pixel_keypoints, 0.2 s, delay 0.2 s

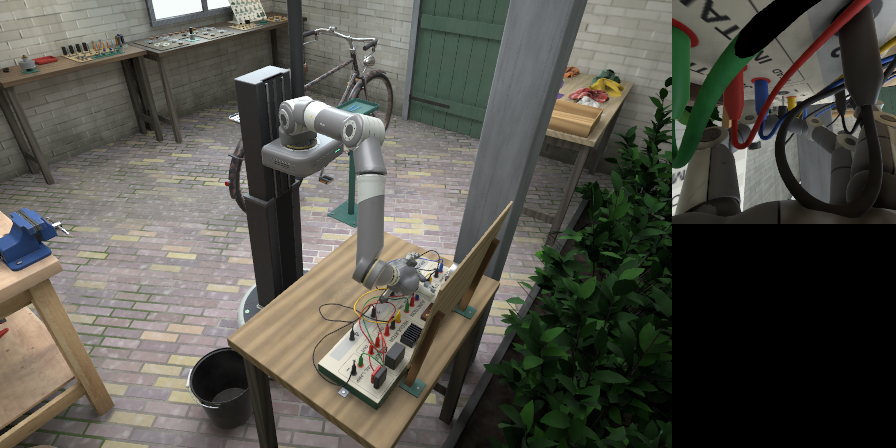R 288 185 1392, 70 20 68, -46 -61 64, 4, tips 0 -17 159, 30 94 176, 0 11 161, -30 94 177. Base. Camera 1039, 1 -81 -59

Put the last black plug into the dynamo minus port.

R565580504589590506586585501t500506497i500500500m500491495r500500500 B500500500
